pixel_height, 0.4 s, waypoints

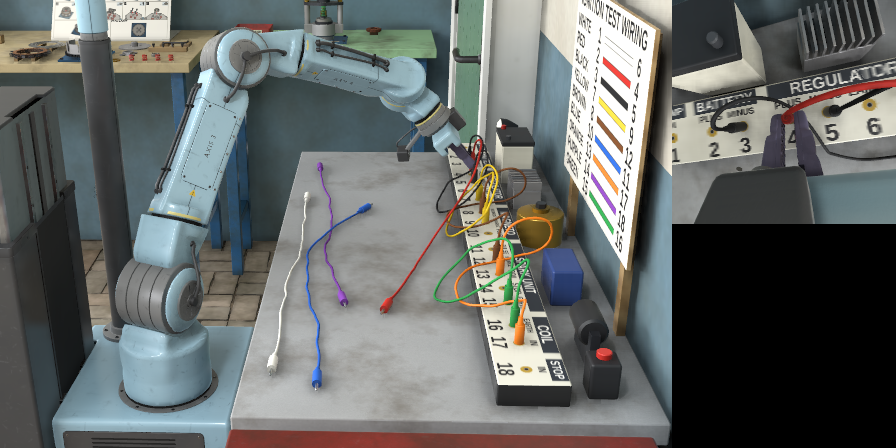R 245 538 1629, 66 75 -3, -5 0 -100, 10. Base. Camera 597, 0 38 93, 100 1 0

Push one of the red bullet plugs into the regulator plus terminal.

R467163050500500501490 B500499500
